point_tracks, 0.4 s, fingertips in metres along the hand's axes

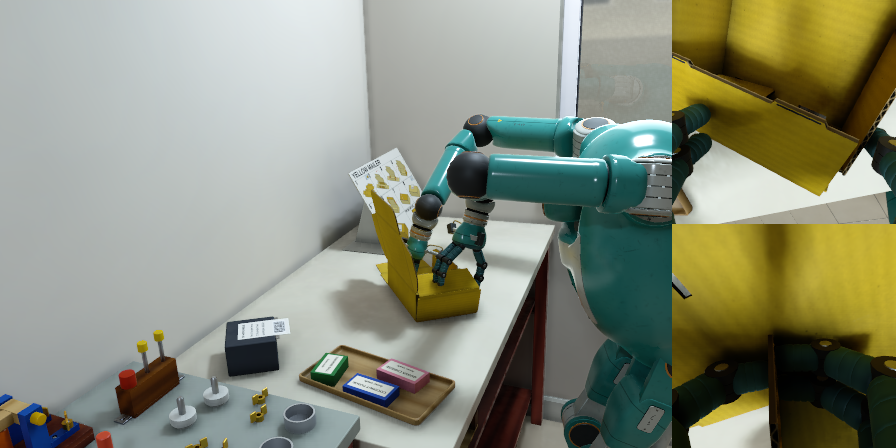R 192 173 1686, -25 93 27, -16 24 -96, 0, tips 0 -14 127, 12 2 126, -12 1 128. L 302 140 1483, -24 96 14, 86 14 49, 105, tips 0 63 145, 12 -58 146, -12 -60 147. Base. Camera 693, -7 -95 -30
0: (415.5, 245.2, 1.653)
1: (403.5, 283.2, 1.696)
2: (403.2, 285.6, 1.677)
3 thumb: (0.000, -0.014, 0.127)
4 index: (0.012, 0.002, 0.126)
5 middle: (-0.012, 0.001, 0.128)
10: (470.1, 233.2, 1.466)
11: (475.8, 282.0, 1.514)
12: (437.2, 277.1, 1.453)
13 thumb: (0.000, 0.063, 0.145)
14 index: (0.012, -0.058, 0.146)
15 middle: (-0.012, -0.060, 0.147)
base: (0.000, 0.000, 0.000)

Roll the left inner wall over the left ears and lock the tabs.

0: (416.7, 251.7, 1.662)
1: (405.2, 289.5, 1.705)
2: (404.9, 292.0, 1.685)
3 thumb: (0.000, -0.002, 0.121)
4 index: (0.012, -0.008, 0.123)
5 middle: (-0.012, -0.008, 0.123)
10: (453.8, 234.9, 1.486)
11: (469.9, 281.3, 1.521)
12: (427.9, 281.3, 1.498)
13 thumb: (0.000, 0.060, 0.145)
14 index: (0.012, -0.060, 0.147)
